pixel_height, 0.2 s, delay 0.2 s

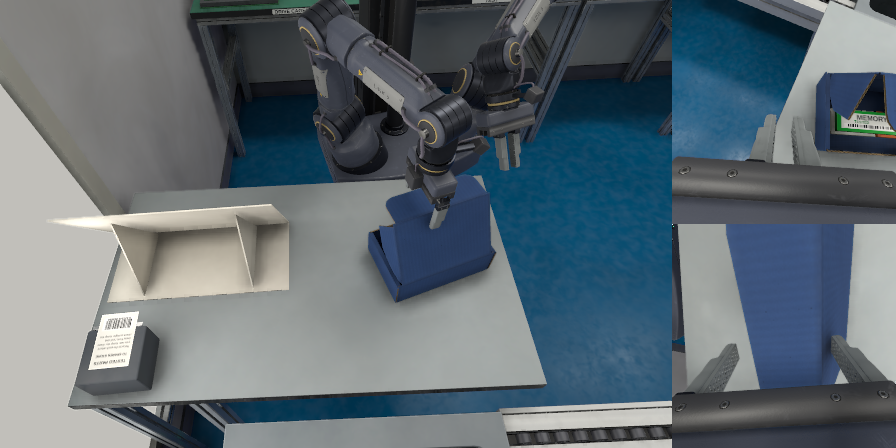R 153 694 557, -2 100 5, 34 6 -94, 100. L 355 698 664, 20 81 -56, -94 -1 -35, 17. Base. Camera 891, -3 81 59, 100 4 0

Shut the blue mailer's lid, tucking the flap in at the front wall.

R416206159501500500499 L522168179513531493509 B500500500
